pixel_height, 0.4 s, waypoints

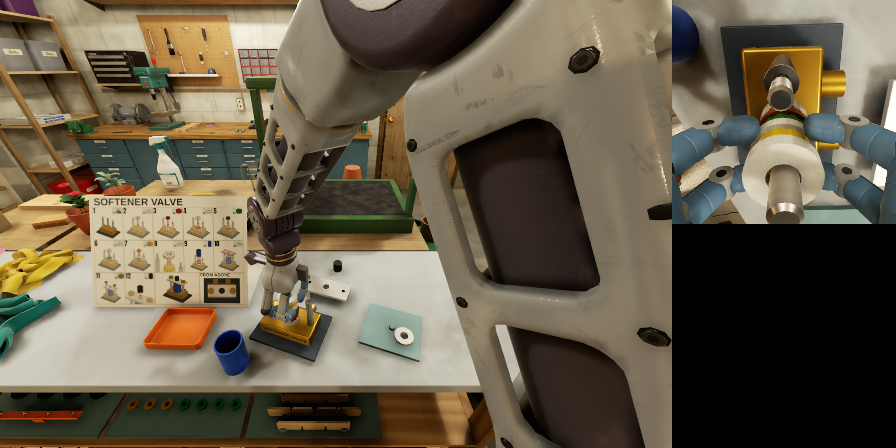R -108 463 373, -1 100 1, 33 0 95, 27, tips 18 -22 130, 18 20 131, -18 20 130, -18 -21 131. Camera 551, 0 54 84, 100 0 0

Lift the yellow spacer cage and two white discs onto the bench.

R287299111500500500484t500503498i500493497m500492496r500508496
